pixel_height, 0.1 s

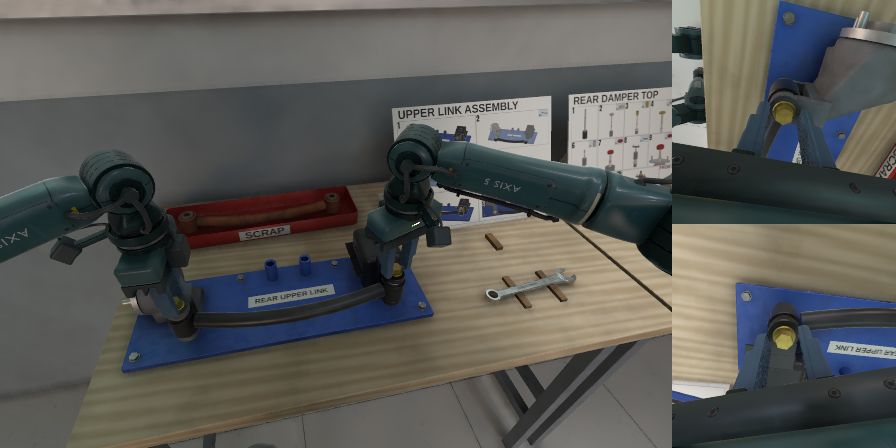R 103 409 395, 0 100 0, -85 0 -53, 31. L -250 408 323, -1 100 -1, -17 1 98, 31. Base. Head -11 39. Camera 538, 0 63 78, 100 0 0

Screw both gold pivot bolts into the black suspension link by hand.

R395264129500493500500 L172298129500493500500 B500500500 E501500
